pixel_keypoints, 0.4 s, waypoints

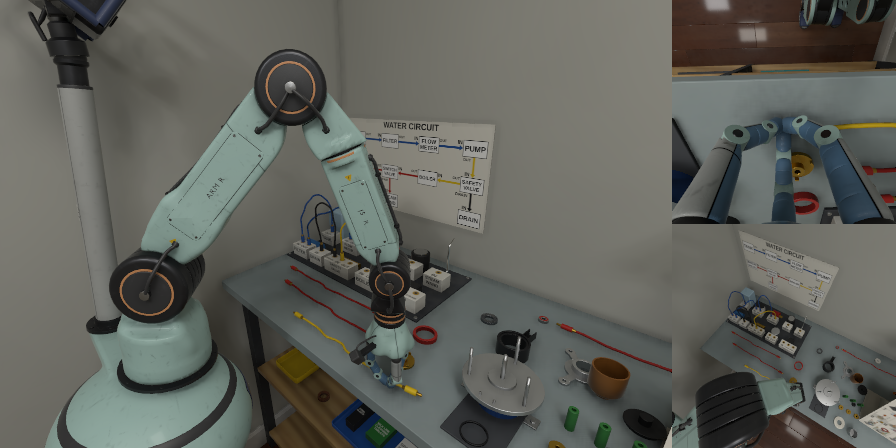R 110 320 728, 5 92 38, -19 -36 91, 1, tips 0 -8 146, 6 1 146, -10 5 147. Base. Camera 590, -5 -93 -38

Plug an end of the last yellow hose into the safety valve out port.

R552645487555727473548705501t500521486i475488479m529484478 B500500500
